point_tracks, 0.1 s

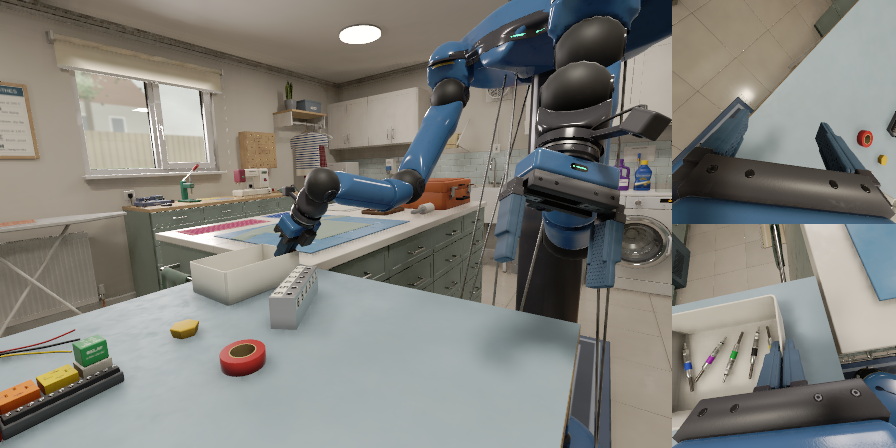R -133 75 820, -47 71 53, 63 -15 76, 7. L 239 44 365, -28 93 -23, -96 -27 6, 94. Camera 256, -4 -99 -17
0: (301.3, 218.7, 0.756)
1: (277.2, 254.5, 0.810)
2: (285.3, 252.1, 0.830)
10: (564.2, 165.8, 0.393)
11: (500.4, 248.2, 0.369)
12: (603.4, 277.1, 0.362)

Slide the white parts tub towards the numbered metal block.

0: (306.2, 218.7, 0.767)
1: (283.2, 253.7, 0.823)
2: (289.1, 252.0, 0.838)
10: (564.0, 165.8, 0.393)
11: (500.3, 248.1, 0.369)
12: (603.2, 277.0, 0.362)
